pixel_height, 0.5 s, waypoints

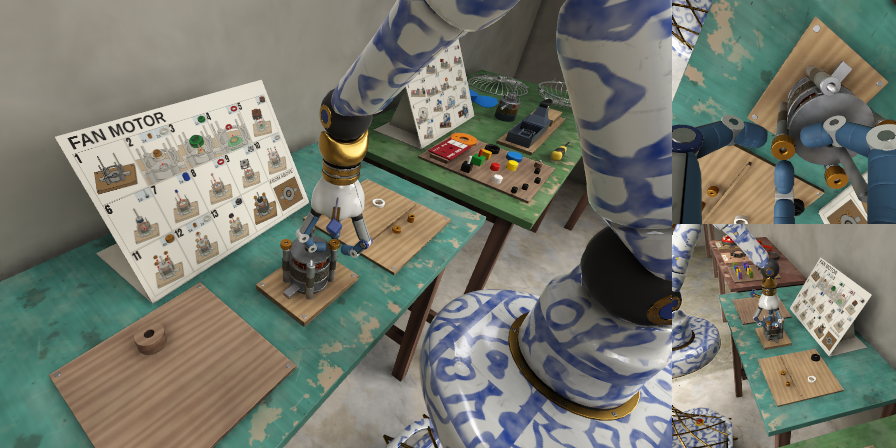R 31 451 507, 0 100 0, -82 0 57, 32, tips 0 -24 132, 21 12 132, -21 12 132. Base. Camera 542, 5 62 79, 100 -8 0

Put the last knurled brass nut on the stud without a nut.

R338225135500492500499t500500500i500500500m500501500 B500500500
